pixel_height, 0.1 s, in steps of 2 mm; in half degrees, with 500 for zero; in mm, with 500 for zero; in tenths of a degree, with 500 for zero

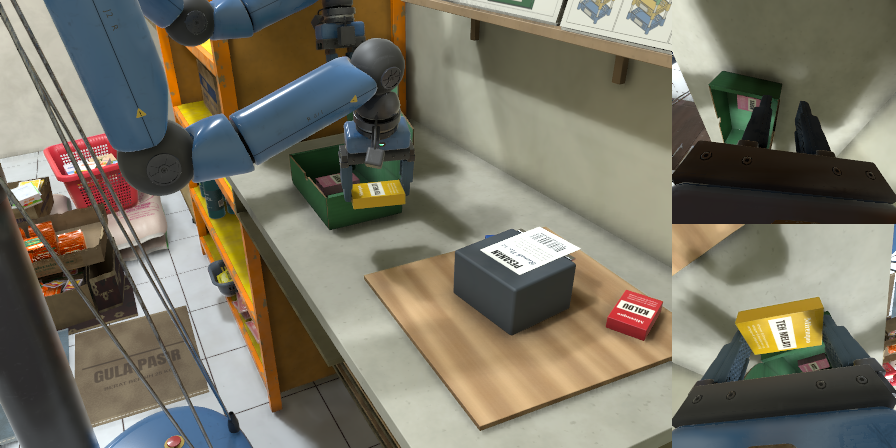R 39 428 886, -2 96 27, -100 0 -9, 84. L -6 358 1267, 2 97 -22, 93 7 36, 31. Base. Camera 1401, -3 48 87, 100 6 0

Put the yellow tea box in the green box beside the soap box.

R361178487501475500499 L343082521 B500500500
